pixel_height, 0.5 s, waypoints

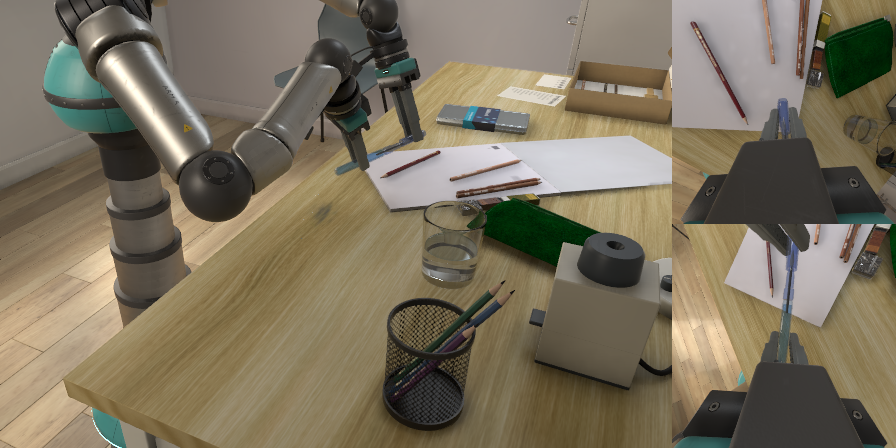R 46 411 948, 24 87 43, 55 25 -80, 15. L 150 389 1014, 32 92 -21, 44 -34 -83, 14. Camera 504, 0 50 87, 100 -1 0

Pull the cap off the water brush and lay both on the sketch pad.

R356160092500500500485 L425128122500499499486
